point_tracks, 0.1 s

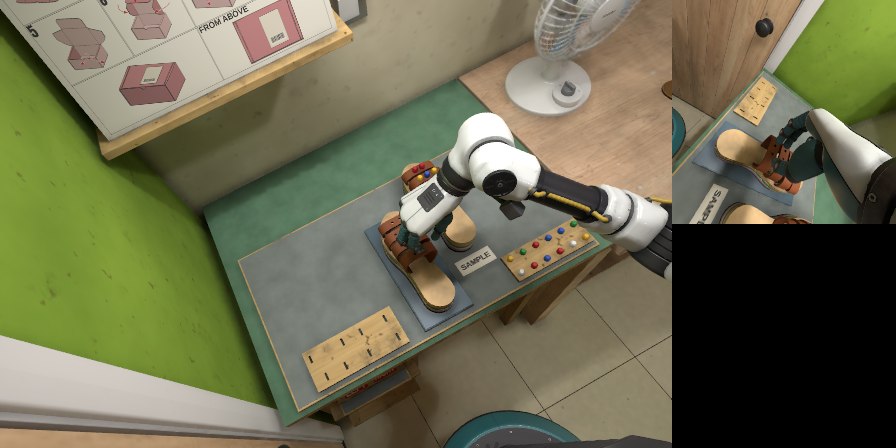R 168 29 776, 17 47 87, -89 45 -6, 21, tips 15 29 124, 24 64 125, 6 66 125, -10 40 66, -22 39 60. Base. Camera 896, -17 -46 -87
0: (426.6, 206.3, 0.672)
1: (435.1, 233.7, 0.777)
2: (415.5, 243.7, 0.774)
3: (0.015, 0.029, 0.124)
4: (0.024, 0.064, 0.125)
5: (0.006, 0.066, 0.125)
6: (-0.010, 0.040, 0.066)
7: (-0.022, 0.039, 0.060)
base: (0.000, 0.000, 0.000)

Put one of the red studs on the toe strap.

0: (426.4, 207.3, 0.670)
1: (434.6, 234.6, 0.775)
2: (415.5, 244.4, 0.773)
3: (0.015, 0.031, 0.124)
4: (0.024, 0.063, 0.125)
5: (0.007, 0.065, 0.125)
6: (-0.010, 0.040, 0.067)
7: (-0.021, 0.039, 0.060)
base: (0.002, 0.018, -0.072)
